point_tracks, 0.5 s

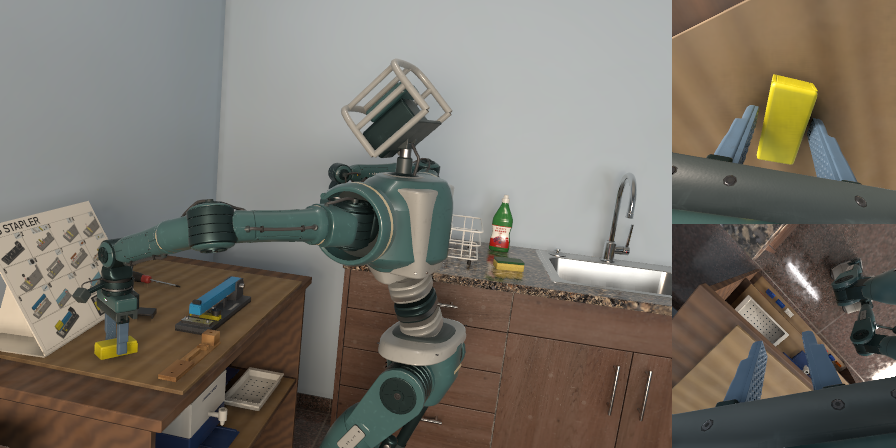R -8 44 1874, -10 98 18, 73 20 -65, 37. L -487 265 1291, -9 97 21, -67 -22 71, 51. Base. Camera 577, 9 -98 -19
0: (336.3, 199.8, 1.852)
1: (326.2, 234.7, 1.893)
2: (339.2, 238.5, 1.855)
10: (115.9, 291.0, 1.266)
11: (108.9, 336.7, 1.316)
12: (121.7, 348.3, 1.265)
base: (0.000, 0.000, 0.000)

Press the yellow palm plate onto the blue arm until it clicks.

0: (336.3, 199.9, 1.852)
1: (326.2, 234.8, 1.893)
2: (339.2, 238.6, 1.855)
10: (116.8, 289.5, 1.267)
11: (114.3, 339.3, 1.299)
12: (117.9, 342.5, 1.285)
